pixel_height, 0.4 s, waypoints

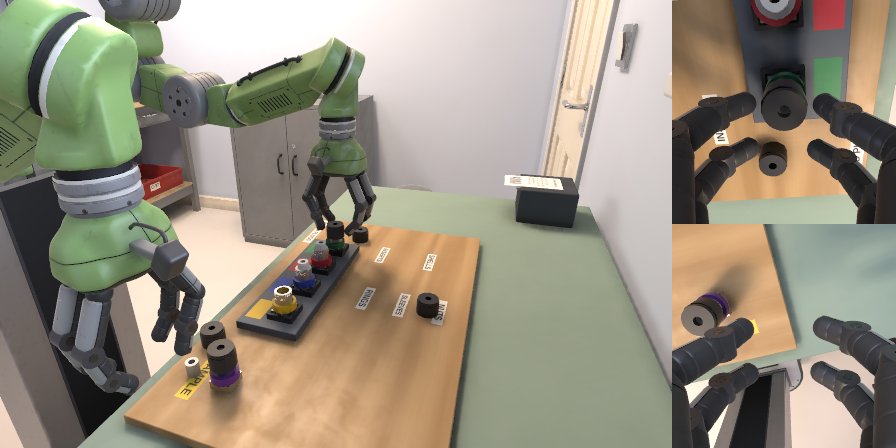R -186 266 314, 0 100 0, -56 0 -83, 40, tips 18 -28 147, 18 28 147, -18 28 147, -18 -28 146. L -1 297 684, 0 100 0, -89 0 45, 38, tips 19 27 147, 18 -27 147, -18 -26 147, -18 26 147. Base. Camera 374, -1 40 91, 100 2 0

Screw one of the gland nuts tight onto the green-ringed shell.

R144351108500500500499t500500500i500500500m500500500r500500500 L338220077500490500499t500498500i500502500m500501500r500499500 B500500500
